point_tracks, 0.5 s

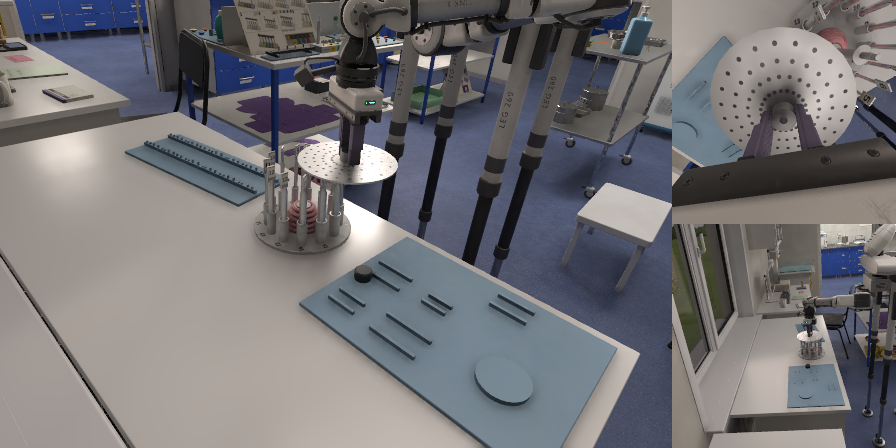R 24 -122 785, -7 85 53, -38 -51 77, 28. Base. Camera 529, 7 -84 -53
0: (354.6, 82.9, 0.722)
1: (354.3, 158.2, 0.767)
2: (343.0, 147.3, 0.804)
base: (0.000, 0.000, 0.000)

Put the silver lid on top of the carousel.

0: (317.2, 69.7, 0.777)
1: (316.2, 137.8, 0.832)
2: (312.4, 134.0, 0.847)
